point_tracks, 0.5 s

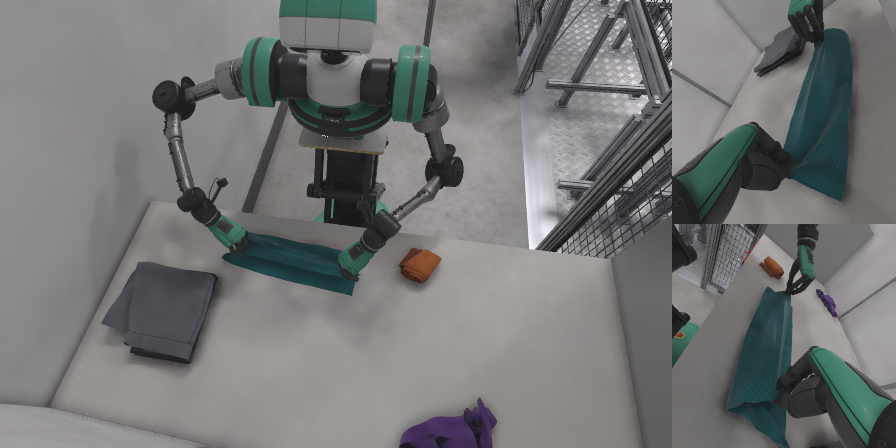R -294 64 1195, 8 52 85, 85 40 -33, 0, tips 13 38 125, 22 50 125, 4 50 126, -13 47 122, -28 49 109. L 45 134 1132, 8 52 85, 89 -42 18, 0, tips 14 -45 123, 22 -51 126, 2 -50 127, -13 -47 122, -28 -49 110. Base. Camera 1950, -8 -49 -87
0: (230.5, 223.5, 1.093)
1: (240.1, 241.7, 1.199)
2: (245.0, 244.4, 1.192)
3: (0.013, 0.038, 0.125)
4: (0.022, 0.050, 0.125)
5: (0.004, 0.050, 0.126)
6: (-0.013, 0.047, 0.122)
7: (-0.028, 0.049, 0.109)
10: (348.3, 249.1, 1.030)
11: (353.0, 266.1, 1.134)
12: (347.1, 269.0, 1.130)
13: (0.014, -0.045, 0.123)
14: (0.022, -0.051, 0.126)
15: (0.002, -0.050, 0.127)
16: (-0.013, -0.047, 0.122)
17: (-0.028, -0.049, 0.110)
base: (0.000, 0.000, 0.000)

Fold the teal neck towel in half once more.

0: (228.5, 222.9, 1.094)
1: (238.3, 241.2, 1.200)
2: (243.1, 243.8, 1.193)
3: (0.015, 0.044, 0.124)
4: (0.021, 0.045, 0.123)
5: (0.005, 0.047, 0.124)
6: (-0.013, 0.048, 0.122)
10: (348.3, 249.1, 1.030)
11: (353.0, 266.1, 1.134)
12: (347.2, 269.0, 1.130)
13: (0.020, -0.079, 0.102)
14: (0.018, -0.028, 0.114)
15: (0.005, -0.036, 0.119)
